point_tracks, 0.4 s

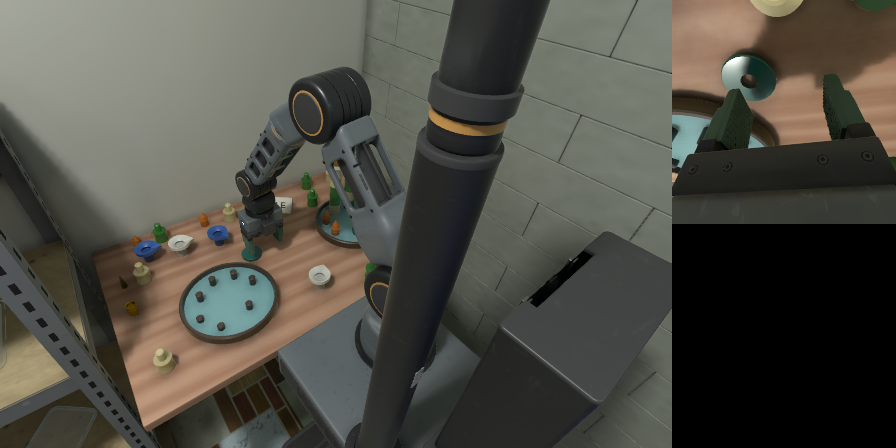R -188 43 963, -4 75 66, 80 -37 47, 69. Base. Camera 704, 4 -76 -65
0: (258.2, 203.4, 0.885)
1: (247.2, 246.6, 0.942)
2: (277.7, 233.1, 0.984)
base: (0.000, 0.000, 0.000)

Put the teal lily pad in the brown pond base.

0: (244.0, 204.9, 0.877)
1: (232.3, 245.8, 0.942)
2: (266.5, 237.3, 0.970)
